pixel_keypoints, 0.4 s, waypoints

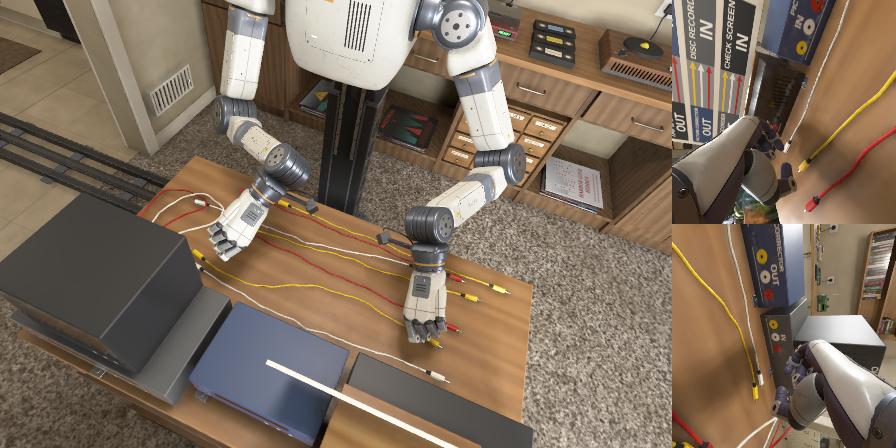R -246 37 810, -74 31 60, -16 78 -60, 10, tips 18 29 106, 18 64 108, 6 44 74, -10 40 66, -22 39 60. L 189 215 771, 38 75 54, 48 -66 58, 9, tips 18 -30 106, 18 -64 108, 6 -44 74, -10 -40 66, -22 -39 60. Camera 1572, 10 -60 -79

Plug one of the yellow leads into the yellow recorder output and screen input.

R422500497391514502386535497t500500500i500500500m500500500r500500500l500500500 L583606499601654499599669503t500500500i500500500m500500500r500500500l500500499
